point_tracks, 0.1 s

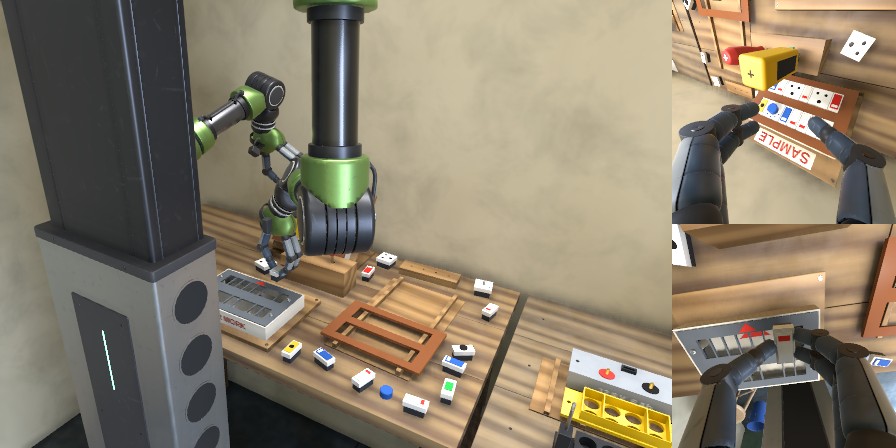R -133 100 1134, -2 92 38, 85 22 -48, 17, tips 0 -16 144, 12 18 146, -12 17 146. L -118 -116 1267, 47 83 29, -77 22 60, 54, tips 0 36 146, 12 -35 147, -12 -35 147. Base. Camera 676, 3 -91 -41
0: (276.7, 217.9, 1.088)
1: (271.7, 263.7, 1.142)
2: (284.2, 267.8, 1.125)
3: (0.000, -0.016, 0.144)
4: (0.012, 0.018, 0.146)
5: (-0.012, 0.017, 0.146)
10: (265.9, 137.6, 1.231)
11: (279.6, 182.2, 1.289)
12: (299.8, 174.4, 1.244)
13: (0.000, 0.036, 0.146)
14: (0.012, -0.035, 0.147)
15: (-0.012, -0.035, 0.147)
base: (0.000, 0.000, 0.000)

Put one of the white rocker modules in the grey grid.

0: (248.8, 219.4, 1.098)
1: (247.3, 264.7, 1.152)
2: (254.6, 267.2, 1.143)
3: (0.000, -0.005, 0.140)
4: (0.012, 0.009, 0.142)
5: (-0.012, 0.007, 0.142)
10: (256.4, 150.2, 1.234)
11: (272.0, 193.7, 1.291)
12: (295.0, 179.6, 1.277)
13: (0.000, 0.036, 0.145)
15: (-0.012, -0.034, 0.147)
